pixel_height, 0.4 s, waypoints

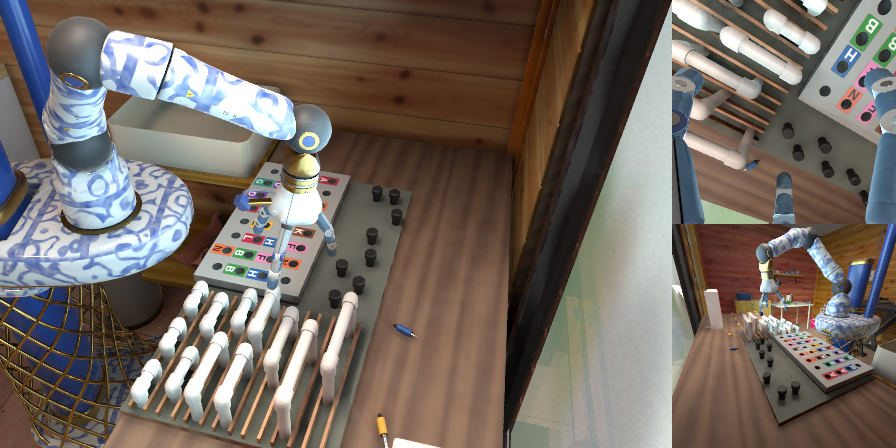R -81 729 770, -16 99 -4, 25 8 97, 142, tips 0 -81 147, 70 41 147, -70 41 147. Base. Camera 920, 0 65 76, 100 -1 0

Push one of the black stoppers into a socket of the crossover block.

R294250189500500500473t500515500i484491500m516491500 B500500500
